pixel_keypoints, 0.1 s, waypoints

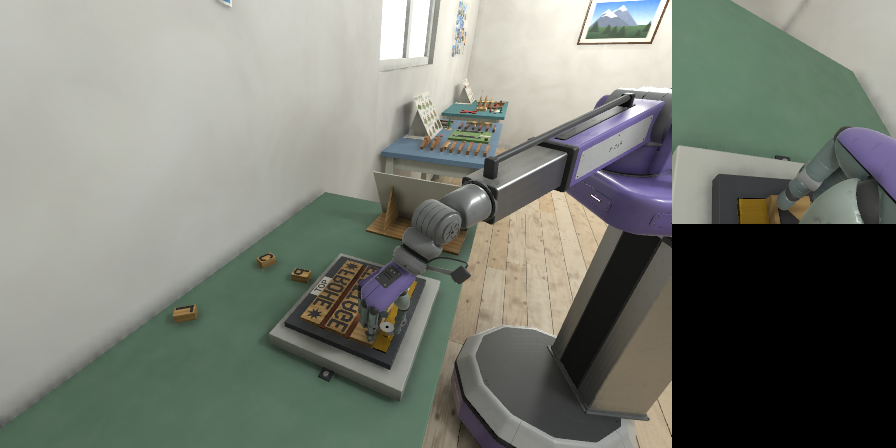R 86 203 604, 0 87 49, -89 22 -39, 21, tips 22 17 123, 15 71 123, 6 37 86, -8 31 78, -18 32 70. Base. Camera 536, -1 -88 -48

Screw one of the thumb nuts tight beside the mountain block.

R553593474554665470544671482t501518497i500499500m500499499r500500500l501500500 B500500500
